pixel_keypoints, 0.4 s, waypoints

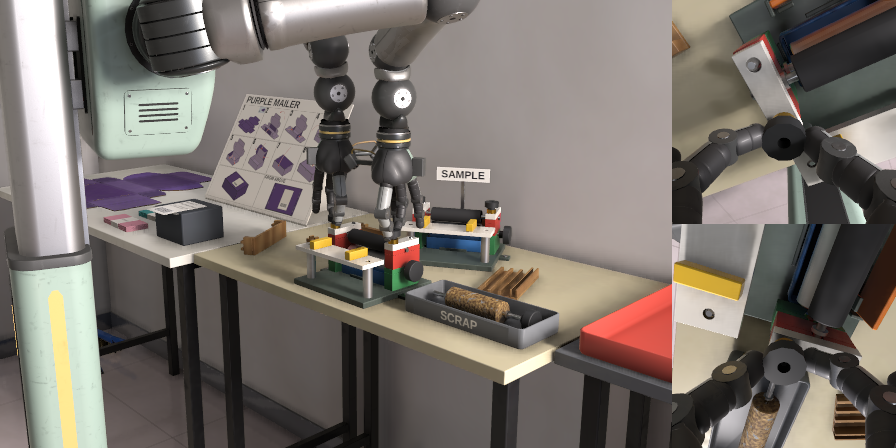R 101 9 1420, 1 97 24, 44 -22 87, 20, tips 0 -20 144, 23 78 145, 0 18 146, -23 78 145. L -1 -18 1531, 1 97 25, 21 24 -95, 20, tips 0 20 144, 23 -78 145, 0 -18 145, -23 -78 146. Base. Camera 485, -1 -97 -25

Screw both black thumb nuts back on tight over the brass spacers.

R556407500551510498560501501t500499500i500500500m500501500r500500500 L498392500501488498496480501t500501500i500500500m500499499r500500500 B500500500
